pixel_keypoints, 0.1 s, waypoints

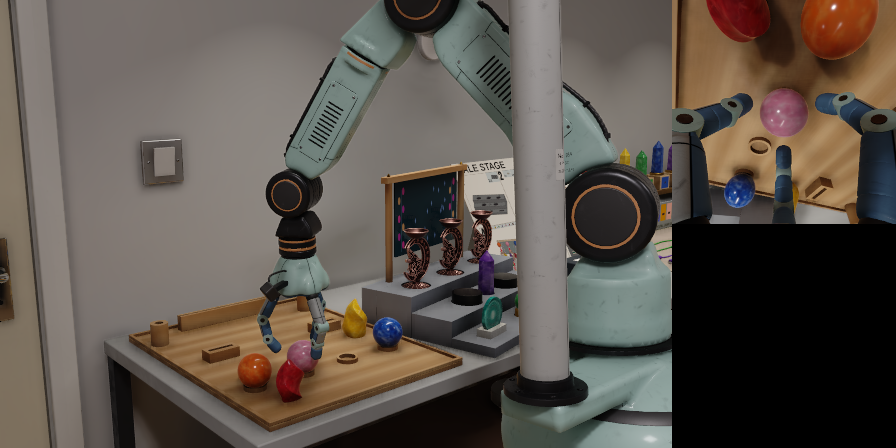R -55 193 1202, 4 97 23, -55 -17 82, 67, tips 0 -41 147, 36 21 147, -36 20 147. Base. Camera 469, -2 -98 -18

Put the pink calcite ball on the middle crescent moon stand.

R463588504480706502452680505t500500500i500500500m500500500 B500500500
